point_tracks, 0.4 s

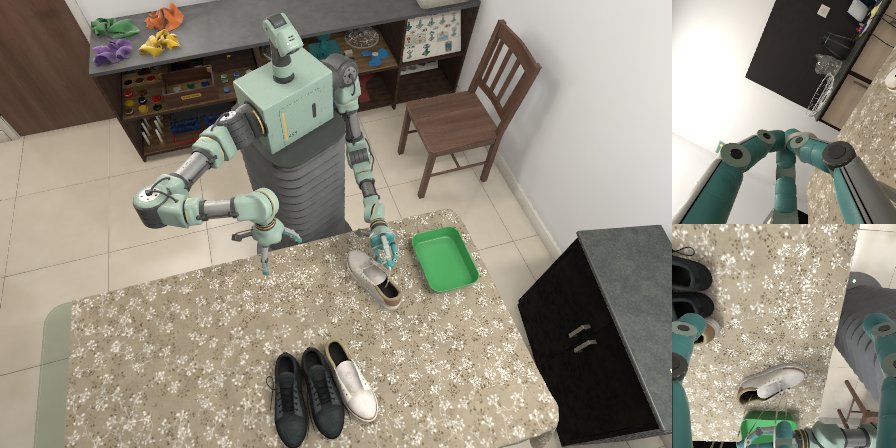R -194 72 1318, 1 51 86, 19 -84 50, 142, tips 0 -82 147, 71 41 146, -71 41 146. L 179 130 1435, 15 72 -68, -78 51 36, 0, tips 0 7 149, 4 -2 148, -6 -1 148. Base. Camera 1564, -1 -52 -85
0: (266.1, 227.0, 1.215)
1: (264.6, 270.3, 1.278)
2: (278.7, 224.2, 1.359)
3: (0.000, -0.082, 0.147)
4: (0.071, 0.041, 0.146)
5: (-0.071, 0.041, 0.146)
10: (380.5, 235.3, 1.516)
11: (386.0, 263.2, 1.439)
12: (390.9, 260.4, 1.431)
13: (0.000, 0.007, 0.149)
14: (0.004, -0.002, 0.148)
15: (-0.006, -0.001, 0.148)
base: (0.000, 0.000, 0.000)

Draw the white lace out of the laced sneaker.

0: (266.1, 227.0, 1.215)
1: (264.6, 270.3, 1.278)
2: (278.8, 224.3, 1.359)
10: (380.5, 235.4, 1.518)
11: (381.0, 266.2, 1.448)
12: (396.1, 257.5, 1.426)
13: (0.000, -0.022, 0.129)
14: (-0.028, 0.017, 0.118)
15: (0.027, 0.016, 0.118)
